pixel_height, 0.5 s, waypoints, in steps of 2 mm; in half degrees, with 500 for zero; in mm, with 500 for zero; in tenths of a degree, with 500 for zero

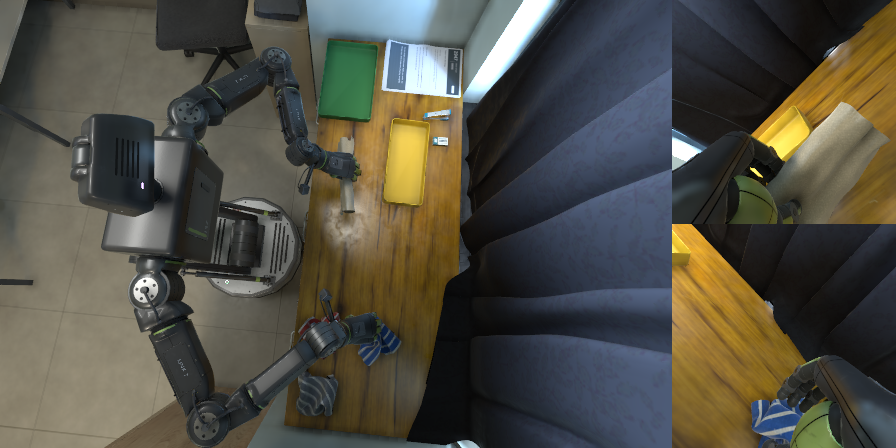R 67 1025 -82, 0 100 0, 99 0 14, 44, tips 15 18 124, 21 76 125, 4 76 125, -13 77 121, -28 79 110. L 32 1057 370, 18 98 9, -97 17 15, 15, tips 17 -33 124, 21 -64 125, 4 -63 124, -13 -60 122, -27 -61 109. Base. Camera 1922, 0 98 20, 100 0 0

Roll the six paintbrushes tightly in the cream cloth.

R359319449500499500501t500501500i500500500m500500500r500500500l500499500 L352158434498493501485t500491497i500506498m500501499r500501500l500500500 B500500500
